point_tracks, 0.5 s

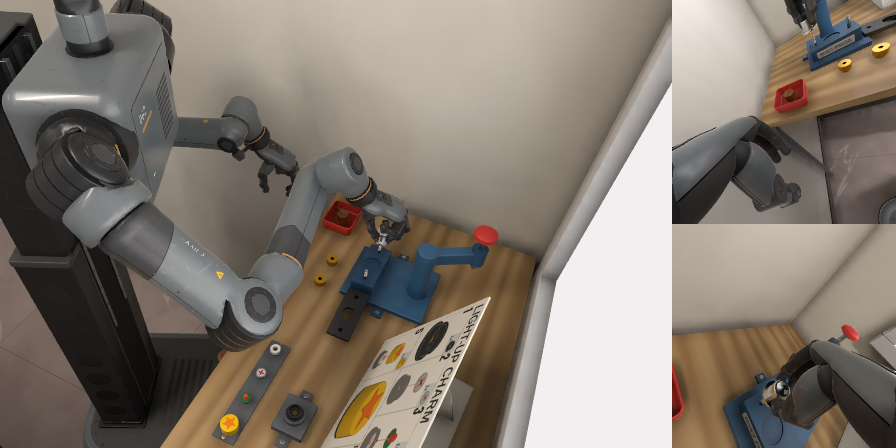R 102 19 1144, -6 70 71, 100 -1 9, 19, tips 16 30 123, 25 67 125, 6 63 123, -14 42 57. L -146 -89 1325, -17 70 69, -98 -7 -17, 40, tips 17 -18 123, 26 -75 124, 6 -75 125, -13 -40 67. Base. Camera 932, 6 -70 -71
0: (389.0, 190.8, 1.059)
1: (373.1, 231.9, 1.143)
2: (390.6, 231.7, 1.146)
3: (0.016, 0.030, 0.123)
4: (0.025, 0.067, 0.125)
5: (0.006, 0.063, 0.123)
6: (-0.014, 0.042, 0.057)
10: (281.6, 149.7, 1.242)
11: (264.9, 186.7, 1.320)
12: (288.9, 188.7, 1.330)
13: (0.017, -0.018, 0.123)
14: (0.026, -0.075, 0.124)
15: (0.006, -0.075, 0.125)
16: (-0.013, -0.040, 0.067)
base: (0.000, 0.000, 0.000)

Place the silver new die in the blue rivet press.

0: (379.5, 212.7, 1.056)
1: (367.6, 251.6, 1.141)
2: (378.4, 253.2, 1.140)
3: (0.019, 0.045, 0.118)
4: (0.024, 0.056, 0.121)
5: (0.006, 0.059, 0.121)
6: (-0.013, 0.042, 0.057)
10: (281.5, 149.7, 1.242)
11: (264.8, 186.7, 1.320)
12: (288.9, 188.7, 1.330)
16: (-0.013, -0.040, 0.066)
